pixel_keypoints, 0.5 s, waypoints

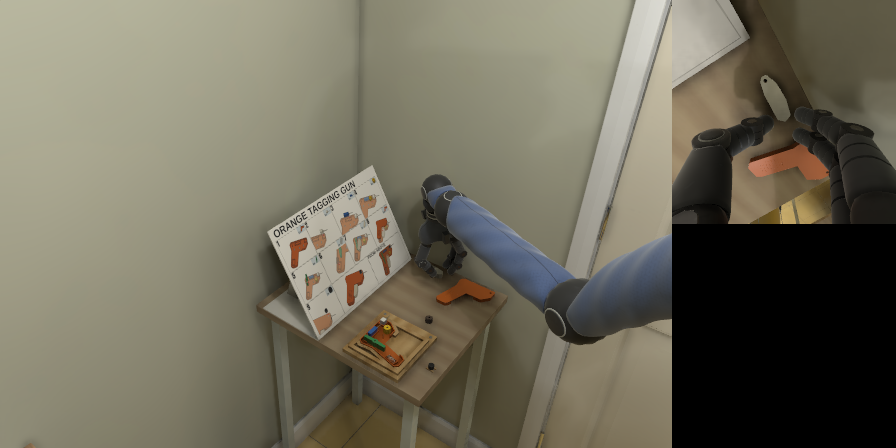R 291 122 1642, 14 79 59, 94 -29 16, 26, tips 0 -25 177, 15 23 178, -15 23 178. Base. Camera 1056, -1 -83 -56

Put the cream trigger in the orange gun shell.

R601519504594573504611564505t500500499i500500500m500500500 B500501500
